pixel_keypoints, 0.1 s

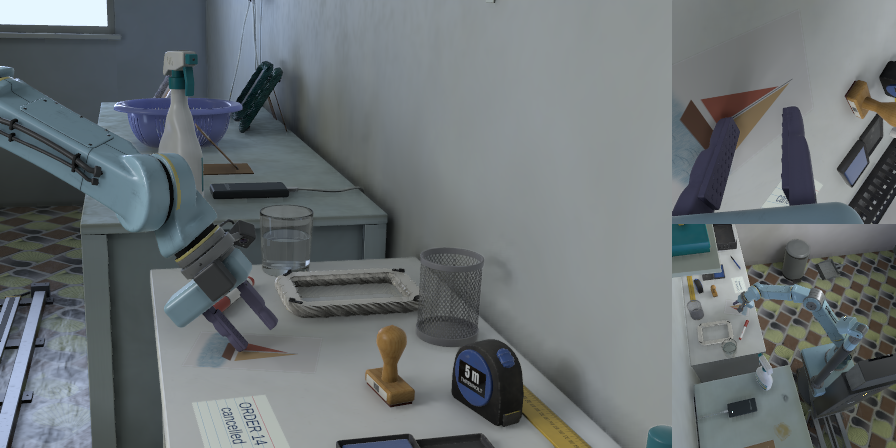R -83 111 973, 63 76 16, 78 -59 -21, 35. Base. Camera 1207, 3 -96 -26

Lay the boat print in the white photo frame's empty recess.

R337532486387669493427623497 B500500500
